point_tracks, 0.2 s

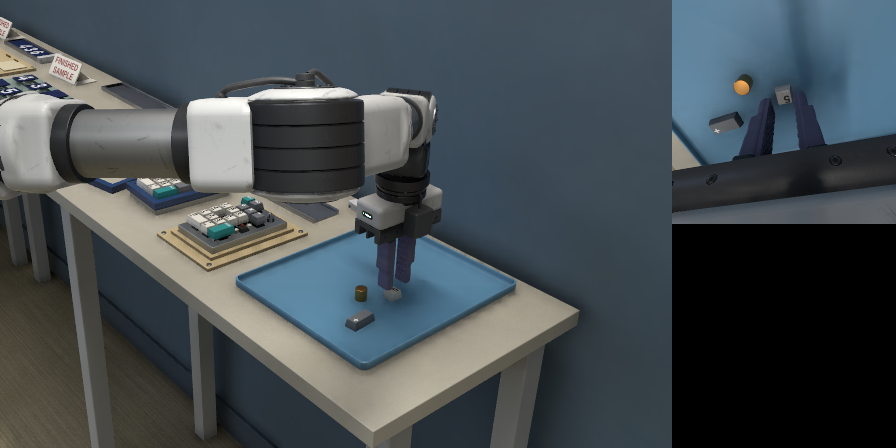R 78 69 1102, -4 89 45, 76 -27 59, 21. Base. Camera 593, 3 -89 -45
0: (399.8, 193.1, 1.048)
1: (382.0, 279.5, 1.090)
2: (404.4, 270.1, 1.114)
base: (0.000, 0.000, 0.000)

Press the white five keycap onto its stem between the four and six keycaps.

0: (398.8, 202.6, 1.055)
1: (381.3, 288.1, 1.097)
2: (403.4, 278.5, 1.122)
